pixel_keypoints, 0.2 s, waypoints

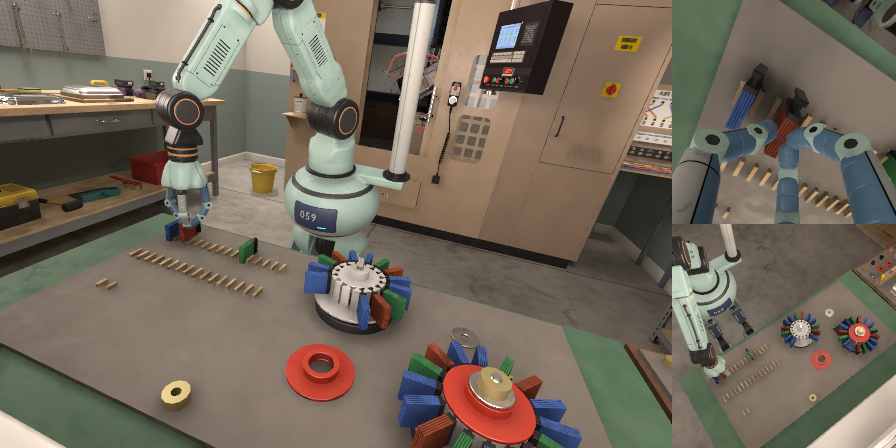R -342 -3 776, -11 91 40, 93 23 -27, 6, tips 0 -14 146, 6 8 142, -5 8 143. Base. Camera 1208, 11 -91 -40

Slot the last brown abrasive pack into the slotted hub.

R357418469353491477368498467t500530480i475482477m524479477 B500500500
